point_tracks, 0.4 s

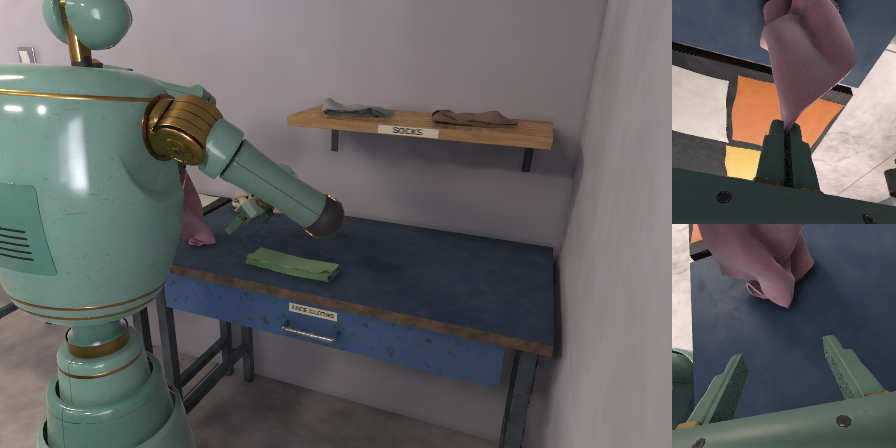R -272 3 1430, -64 54 54, 44 -32 84, 72. L -448 -159 1466, -38 81 45, -35 33 -88, 3. Base. Camera 1390, 2 -93 -36
0: (262.5, 200.0, 1.364)
1: (228.1, 229.4, 1.391)
2: (247.8, 219.0, 1.468)
10: (189.5, 130.5, 1.411)
11: (176.8, 168.6, 1.456)
12: (181.8, 166.7, 1.476)
base: (0.000, 0.000, 0.000)

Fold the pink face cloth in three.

0: (261.9, 190.5, 1.354)
1: (227.3, 220.2, 1.382)
2: (247.2, 210.1, 1.458)
10: (188.6, 120.6, 1.400)
11: (175.7, 159.4, 1.444)
12: (181.0, 157.5, 1.465)
